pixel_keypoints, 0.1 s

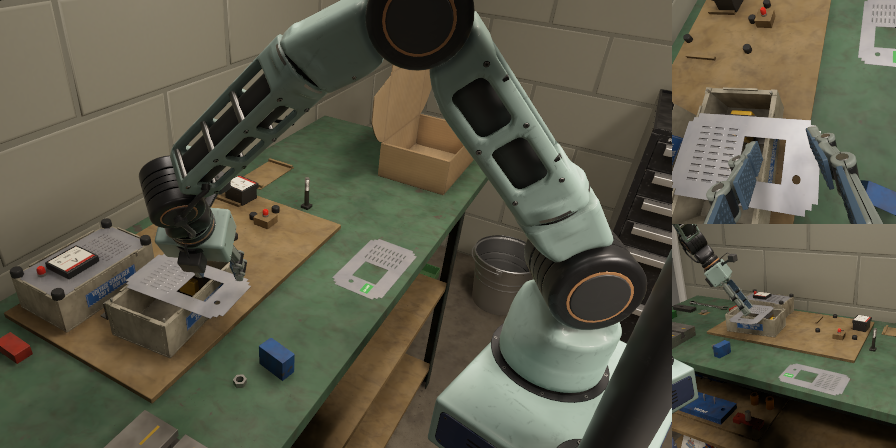R -196 75 900, 0 40 92, 100 9 -4, 55. Base. Camera 691, 5 -84 -53

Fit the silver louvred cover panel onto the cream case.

R371512505360556497400556508
